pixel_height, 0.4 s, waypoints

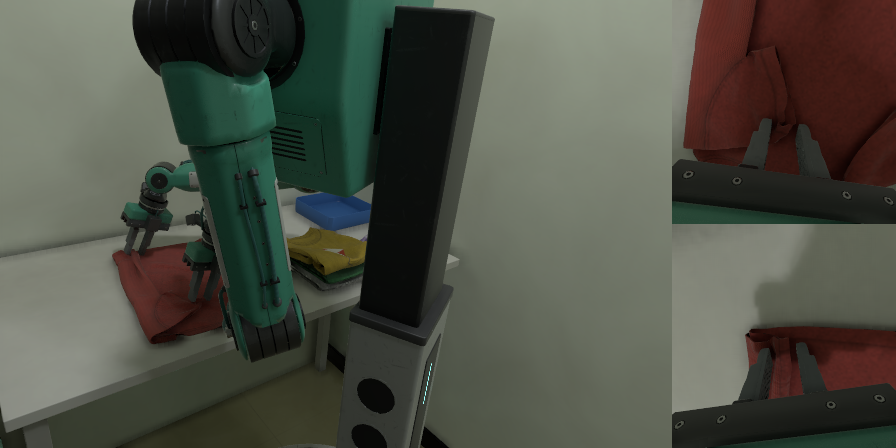R -475 577 1103, -34 93 -14, 67 34 65, 28. L -253 572 904, -26 96 -11, 71 27 65, 28. Base. Camera 603, 3 38 92, 100 -9 0

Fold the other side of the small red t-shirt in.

R148245028513503485500 L214289034509502490500 B500500500
